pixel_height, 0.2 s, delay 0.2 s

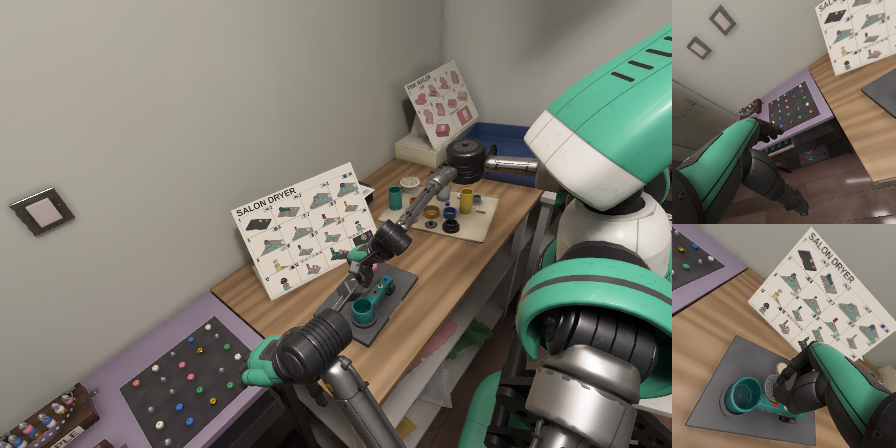R -27 674 643, 0 100 0, -66 0 75, 0, tips 15 36 124, 17 54 126, 6 44 66, -10 41 59, -21 41 54. L -150 521 293, 0 100 0, 85 0 -52, 96, tips 15 12 123, 21 -106 124, 4 -106 125, -13 -107 122, -28 -104 102. Base. Camera 799, -9 59 80, 99 15 0

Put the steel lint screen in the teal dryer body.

R360297099500496500500t501505499i501494498m500500501r499500500l500500500 L290381278 B500500500
